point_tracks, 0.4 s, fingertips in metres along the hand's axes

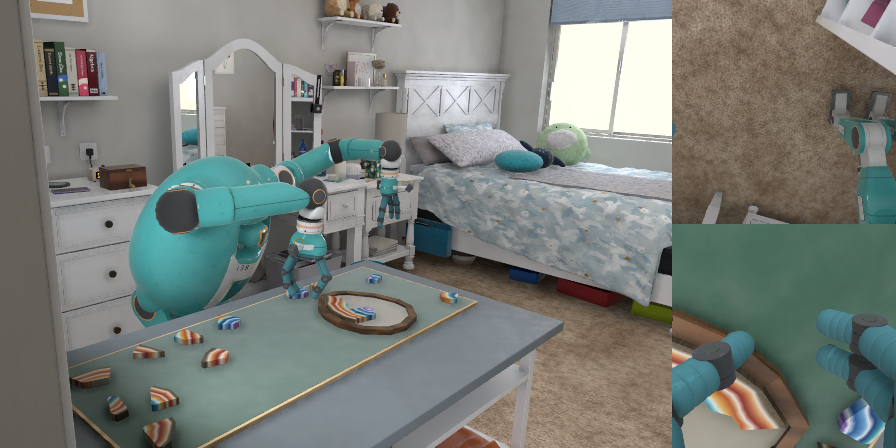R -73 158 1350, -8 97 23, -92 -16 36, 36, tips 0 -26 145, 12 26 146, -12 27 146. L 176 -15 1948, -2 97 25, -42 22 -88, 126, tips 0 75 145, 12 -74 147, -12 -74 147. Base. Camera 575, 2 -97 -25
0: (307.4, 241.0, 1.322)
1: (314.8, 292.2, 1.340)
2: (293.5, 287.4, 1.360)
3 thumb: (0.000, -0.026, 0.145)
4 index: (0.012, 0.026, 0.146)
5 middle: (-0.012, 0.027, 0.146)
10: (388.2, 183.9, 1.918)
11: (379.2, 223.2, 1.884)
12: (393.6, 214.2, 2.013)
13 thumb: (0.000, 0.075, 0.145)
14 index: (0.012, -0.074, 0.147)
15 middle: (-0.012, -0.074, 0.147)
base: (0.000, 0.000, 0.000)

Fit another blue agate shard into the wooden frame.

0: (271.5, 252.6, 1.230)
1: (276.0, 309.0, 1.237)
2: (263.0, 300.3, 1.280)
3 thumb: (0.000, -0.027, 0.146)
5 middle: (-0.012, 0.026, 0.146)
10: (388.2, 183.9, 1.918)
11: (379.2, 223.2, 1.884)
12: (393.6, 214.1, 2.013)
